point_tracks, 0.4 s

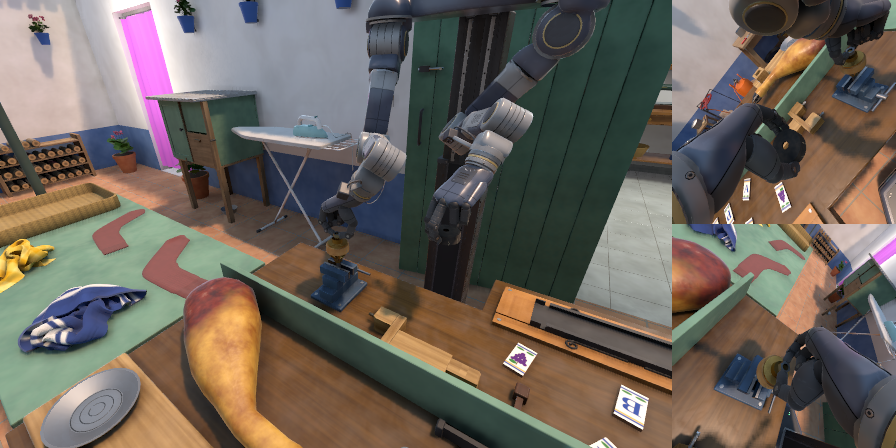R 4 33 766, 4 89 46, -80 -25 55, 5, tips 18 33 106, 18 61 108, 6 45 62, -10 43 56, -22 42 51. L 229 14 645, 4 89 46, 84 -28 47, 52, tips 15 -13 124, 24 -79 126, 6 -80 125, -10 -43 56, -22 -42 51. Base. Camera 555, -4 -88 -46
0: (334.7, 190.9, 0.710)
1: (340.8, 237.7, 0.759)
2: (332.7, 234.9, 0.772)
3: (0.018, 0.033, 0.106)
4: (0.018, 0.061, 0.108)
5: (0.006, 0.045, 0.062)
6: (-0.010, 0.043, 0.056)
7: (-0.022, 0.042, 0.051)
10: (452.9, 174.5, 0.590)
11: (456.2, 224.8, 0.662)
12: (433.1, 234.9, 0.628)
13: (0.015, -0.013, 0.124)
14: (0.024, -0.079, 0.126)
15: (0.006, -0.080, 0.125)
16: (-0.010, -0.043, 0.056)
17: (-0.022, -0.042, 0.051)
base: (0.000, 0.000, 0.000)

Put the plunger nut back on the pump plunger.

0: (334.1, 191.6, 0.711)
1: (343.0, 236.5, 0.766)
2: (329.5, 237.0, 0.767)
3: (0.018, 0.027, 0.106)
4: (0.018, 0.067, 0.107)
5: (0.006, 0.044, 0.064)
6: (-0.010, 0.042, 0.058)
7: (-0.022, 0.041, 0.052)
10: (452.9, 174.7, 0.589)
11: (454.0, 226.0, 0.658)
12: (435.7, 234.0, 0.632)
13: (0.014, -0.025, 0.123)
14: (0.023, -0.074, 0.125)
15: (0.006, -0.074, 0.124)
